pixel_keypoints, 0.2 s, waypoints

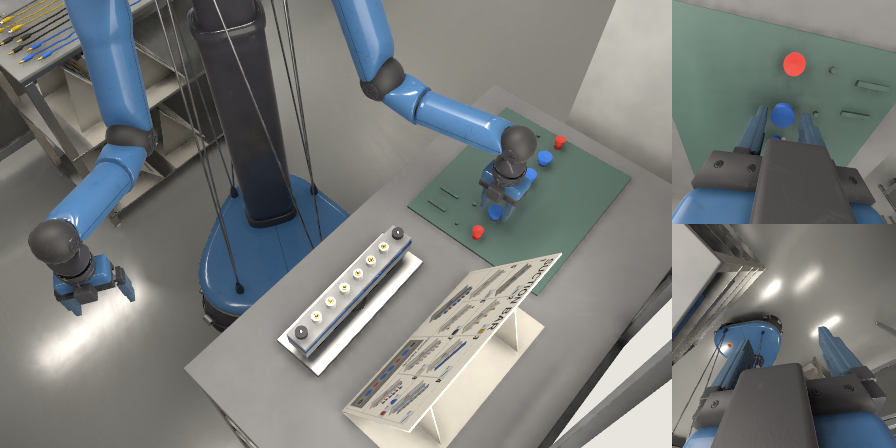R -457 150 1189, 4 54 84, -96 25 -11, 94. L 367 -38 1384, 4 54 84, -74 -55 38, 46. Base. Camera 1207, -4 -54 -84

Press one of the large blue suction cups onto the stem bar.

L668433509645468509669491509 B500500500
